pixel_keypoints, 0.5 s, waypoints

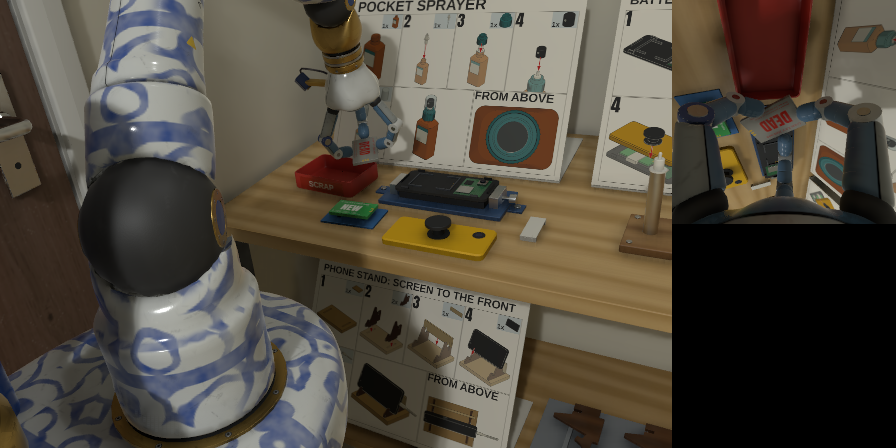R 49 -129 1050, 23 74 63, 85 -47 25, 41, tips 0 -32 133, 21 12 131, -25 16 133. Camera 459, -12 -88 -47

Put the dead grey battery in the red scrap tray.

R477299529488389546513378521t500508496i496498498m508490494
